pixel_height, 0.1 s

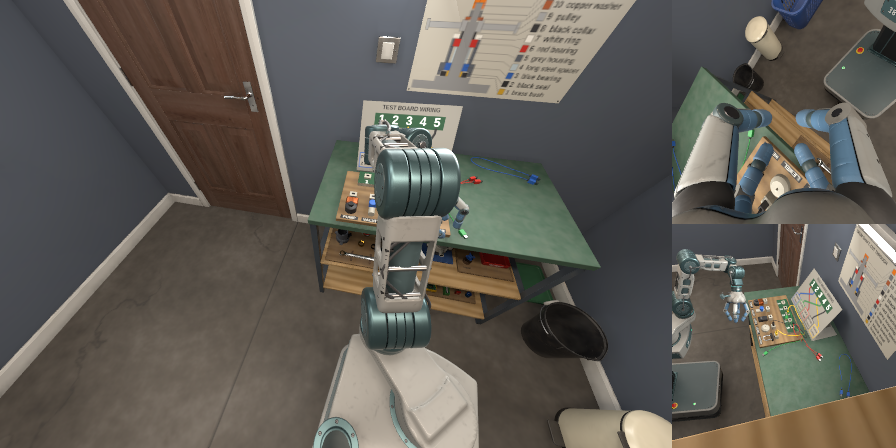R 304 506 393, 51 82 -26, -75 57 33, 50, tips 0 -35 157, 35 0 157, 0 34 157, -34 0 157. Base. Head 20 52. Camera 706, 0 79 61, 100 0 0

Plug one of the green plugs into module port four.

R442223200500500500501i500500500m500501500r500500500 B499500541
